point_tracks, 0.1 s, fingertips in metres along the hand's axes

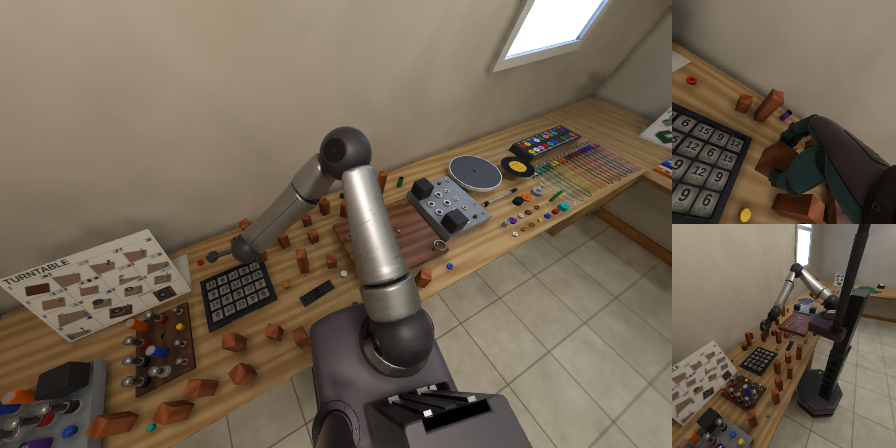R -281 97 807, 0 57 82, -32 -78 54, 35, tips 16 20 124, 24 70 125, 6 69 125, -10 43 56, -22 41 51. Base. Camera 925, 0 -58 -82
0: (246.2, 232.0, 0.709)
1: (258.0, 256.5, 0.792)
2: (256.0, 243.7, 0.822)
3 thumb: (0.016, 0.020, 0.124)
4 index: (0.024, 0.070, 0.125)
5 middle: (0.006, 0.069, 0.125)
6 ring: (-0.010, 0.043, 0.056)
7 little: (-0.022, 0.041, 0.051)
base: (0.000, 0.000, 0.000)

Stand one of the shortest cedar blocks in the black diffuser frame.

0: (228.3, 244.5, 0.733)
1: (241.6, 265.0, 0.821)
2: (239.7, 256.1, 0.841)
3 thumb: (0.016, 0.040, 0.119)
4 index: (0.023, 0.059, 0.123)
5 middle: (0.006, 0.059, 0.122)
6 ring: (-0.010, 0.042, 0.056)
7 little: (-0.021, 0.041, 0.052)
